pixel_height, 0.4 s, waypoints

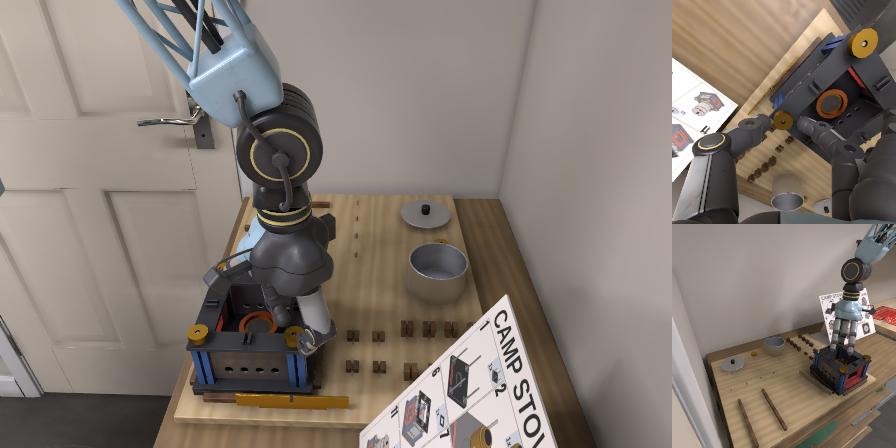R -66 493 463, -2 100 3, -60 -3 80, 35, tips 0 -30 176, 30 125 157, 0 28 179, -30 125 157. Base. Camera 634, -1 58 81, 100 2 0

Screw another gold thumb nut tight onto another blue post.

R292326139500421500475t500507500i500500500m500491500r500500500 B500500500
